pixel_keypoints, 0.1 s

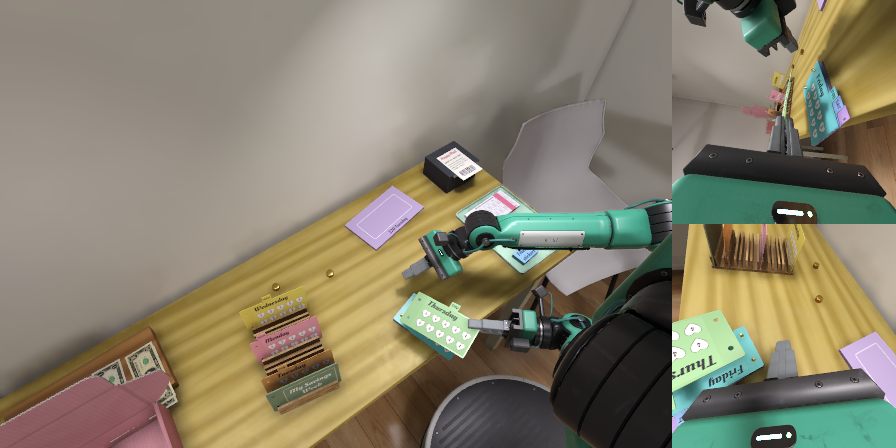R 179 123 1036, -72 52 46, -42 -85 31, 0. L 307 226 940, -97 -5 22, 15 59 79, 1. Base. Camera 983, -6 -60 -80

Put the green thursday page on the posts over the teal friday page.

R611537500 L693663517637653516638649522
